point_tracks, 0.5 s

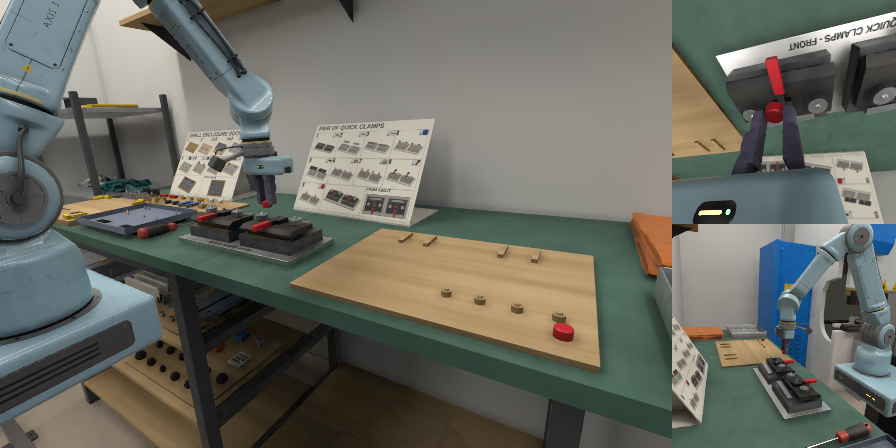R -155 -55 747, 7 96 28, -83 -10 54, 19. Base. Camera 267, -6 -96 -28
0: (255.0, 139.6, 0.714)
1: (269.1, 197.6, 0.736)
2: (255.8, 196.6, 0.758)
base: (0.000, 0.000, 0.000)

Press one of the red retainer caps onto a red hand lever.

0: (225.0, 139.1, 0.797)
1: (236.6, 191.3, 0.821)
2: (228.2, 190.6, 0.838)
